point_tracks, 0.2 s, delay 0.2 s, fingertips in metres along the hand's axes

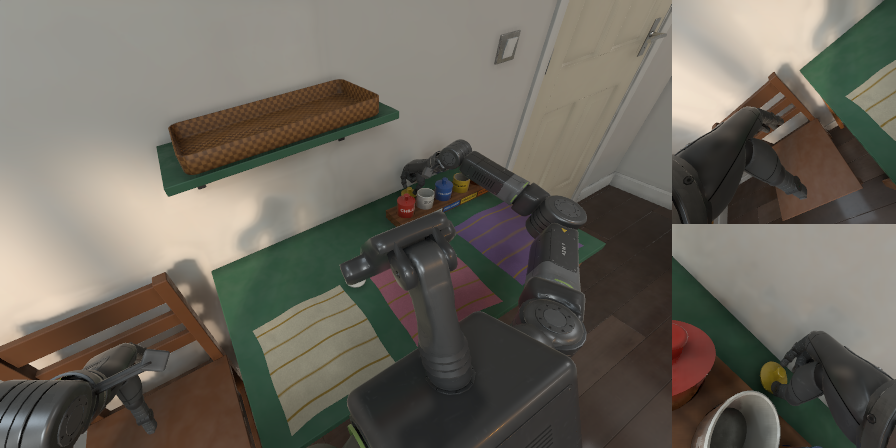R 262 -127 1065, -2 65 76, -67 -57 47, 15, tips 15 26 125, 15 69 126, 6 43 74, -10 40 66, -21 39 60. L -306 268 490, 10 75 66, 48 54 -69, 96, tips 15 12 123, 21 -106 124, 4 -106 125, -13 -107 122, -28 -104 102. Base. Camera 1416, -10 -75 -66
0: (416.7, 159.6, 0.974)
1: (413.1, 189.7, 1.057)
2: (405.3, 184.7, 1.074)
3 thumb: (0.015, 0.026, 0.125)
4 index: (0.015, 0.069, 0.126)
5 middle: (0.006, 0.043, 0.074)
6 ring: (-0.010, 0.040, 0.066)
7 little: (-0.021, 0.039, 0.060)
10: (101.8, 354.3, 0.410)
11: (148.8, 423.8, 0.450)
12: (145.2, 357.7, 0.529)
13 thumb: (0.015, 0.012, 0.123)
14 index: (0.021, -0.106, 0.124)
15 middle: (0.004, -0.106, 0.125)
16 ring: (-0.013, -0.107, 0.122)
17 little: (-0.028, -0.104, 0.102)
base: (0.000, 0.000, 0.000)

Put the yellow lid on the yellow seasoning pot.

0: (416.7, 160.4, 0.976)
1: (412.8, 190.2, 1.059)
2: (405.5, 185.5, 1.075)
3 thumb: (0.015, 0.029, 0.125)
4 index: (0.015, 0.065, 0.126)
10: (101.8, 354.2, 0.411)
11: (148.8, 423.8, 0.450)
12: (145.2, 357.6, 0.530)
